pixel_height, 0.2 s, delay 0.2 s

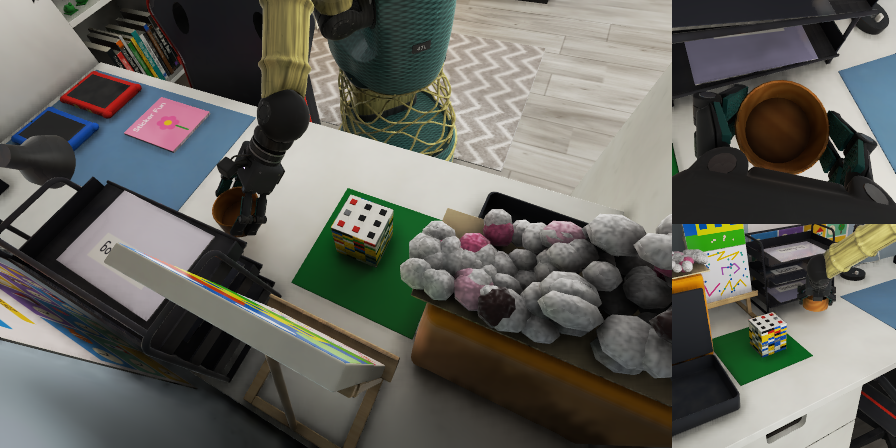R -271 565 390, -59 75 -29, -44 0 90, 93. Camera 645, -10 85 52, 99 12 0

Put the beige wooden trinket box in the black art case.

R252186155500500500489
